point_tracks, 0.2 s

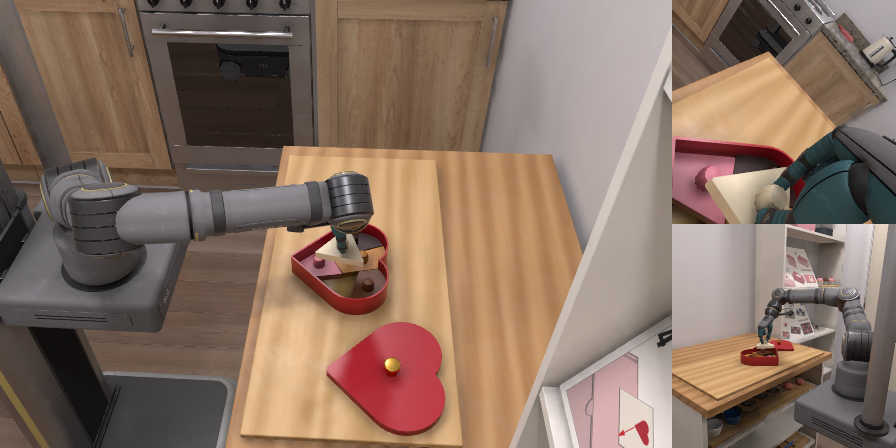R 12 30 1070, 0 73 69, 8 -69 72, 7, tips 13 27 104, 13 55 105, 5 38 53. Base. Camera 860, 0 -73 -69
0: (342.5, 186.3, 0.988)
1: (341.4, 246.7, 1.061)
2: (342.5, 235.3, 1.080)
3: (0.013, 0.027, 0.104)
4: (0.013, 0.055, 0.105)
5: (0.005, 0.038, 0.053)
base: (0.000, 0.000, 0.000)

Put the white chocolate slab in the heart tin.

0: (336.7, 202.4, 0.968)
1: (334.9, 261.1, 1.044)
2: (338.4, 252.7, 1.058)
3: (0.014, 0.037, 0.101)
4: (0.014, 0.044, 0.102)
